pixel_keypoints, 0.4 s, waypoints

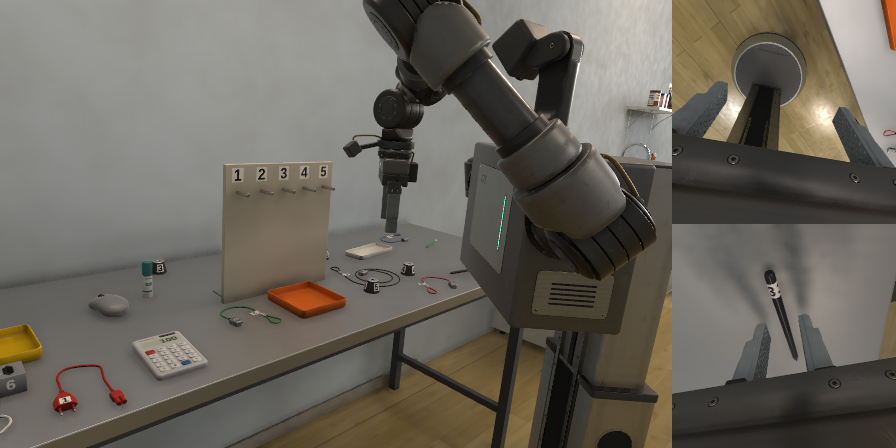R 461 135 1656, -35 94 3, 54 23 -81, 31. L 102 -9 943, -7 97 23, 3 -23 97, 110. Base. Camera 503, 7 -97 -23

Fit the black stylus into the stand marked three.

R645513501627559502638565502 L557400500 B500500500
